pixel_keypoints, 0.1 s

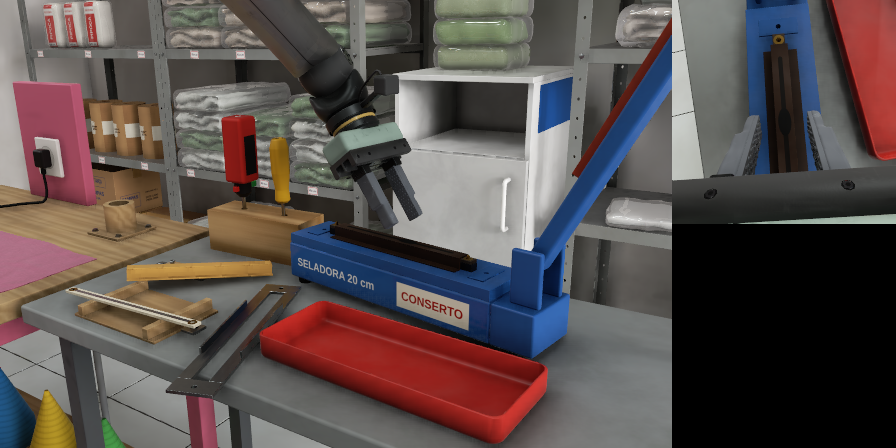R 84 -13 872, 44 88 -16, -70 23 -67, 40. Base. Camera 1169, -3 -96 -29

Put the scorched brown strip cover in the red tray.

R522367500577477500548492500 B500500500
